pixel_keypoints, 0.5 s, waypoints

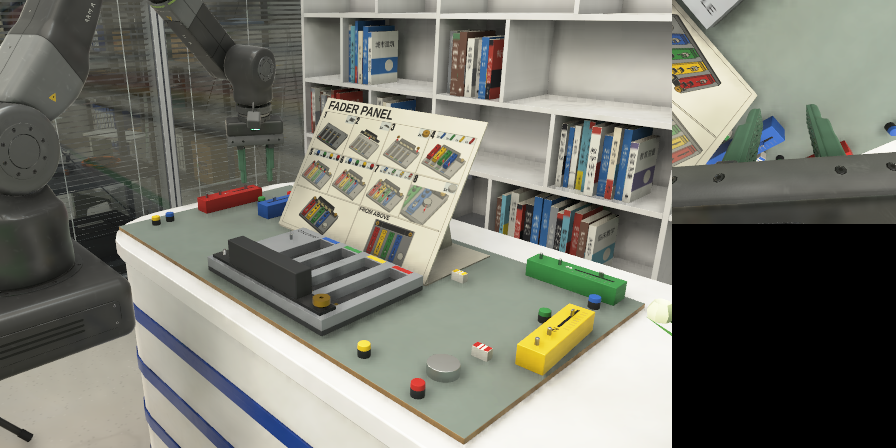R -165 -101 1245, -2 90 44, -98 8 -20, 42. Base. Camera 465, -1 -94 -34

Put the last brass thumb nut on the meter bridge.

R447325625458396626432400621 B500500500
